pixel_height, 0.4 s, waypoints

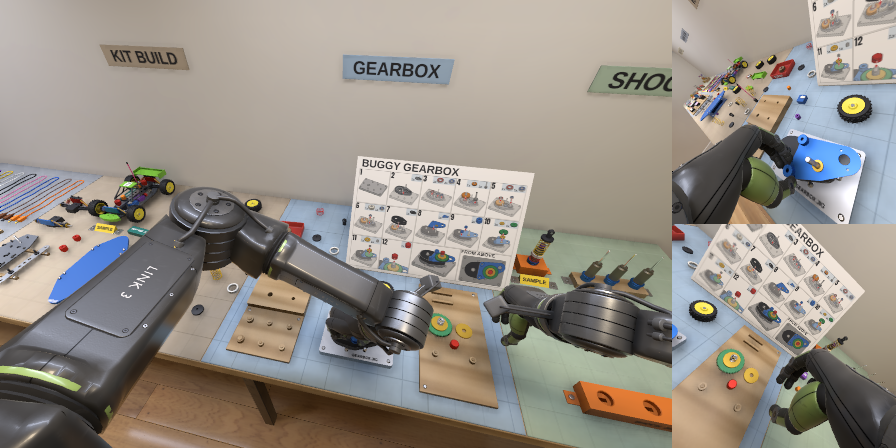R 316 510 291, 0 100 -1, 21 1 98, 30, tips 15 25 124, 24 69 126, 6 69 125, -10 40 66, -21 39 59. L 38 557 305, 2 100 -1, 68 -2 -73, 18, tips 15 -31 123, 25 -65 125, 6 -64 125, -10 -43 56, -22 -42 51. Base. Camera 623, 0 65 76, 100 0 0

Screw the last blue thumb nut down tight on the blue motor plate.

R503327114500500500501t500500500i500500500m500500500r500500500l500500500 L354333065499392501499t500499500i500500500m500500500r500500500l500500500 B500500500
